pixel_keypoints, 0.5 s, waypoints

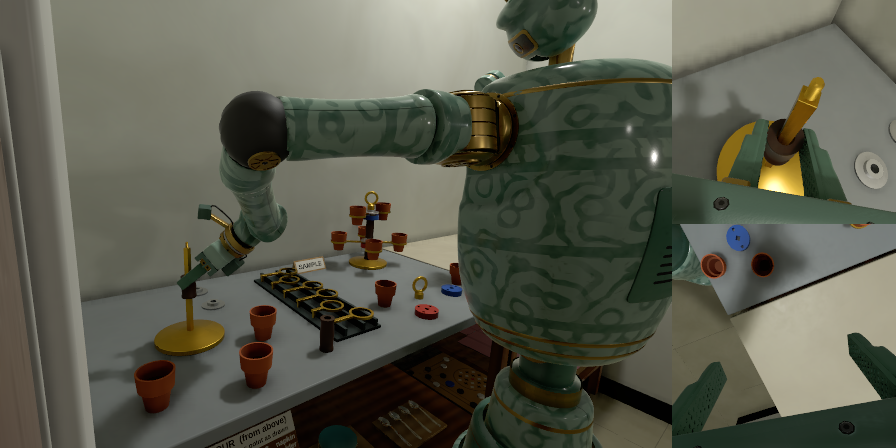R 466 -220 1181, -4 98 21, -50 -20 85, 110. L -303 114 764, -78 59 21, 10 -21 97, 29. Base. Camera 408, 4 -98 -20

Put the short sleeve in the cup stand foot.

R649338500 L397579521358625503354630540 B500500500
